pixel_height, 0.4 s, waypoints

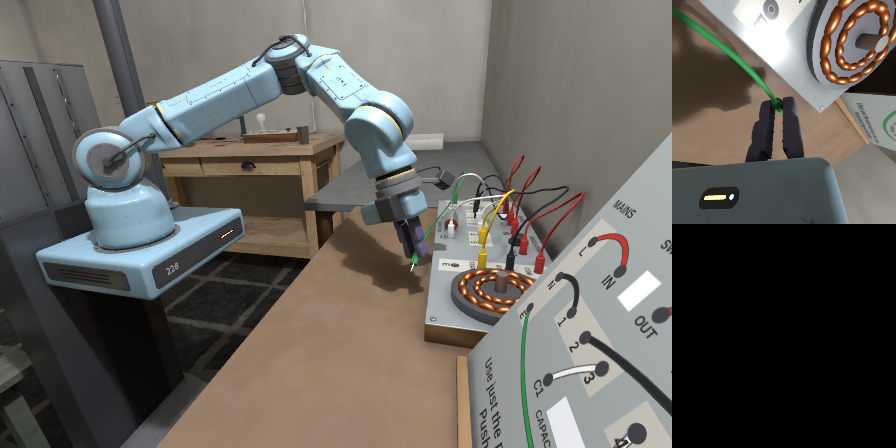R 111 224 462, 27 94 -23, 63 -35 -70, 11. Base. Camera 304, -2 35 94, 100 7 0

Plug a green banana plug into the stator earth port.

R420239092514520476489 B500500500
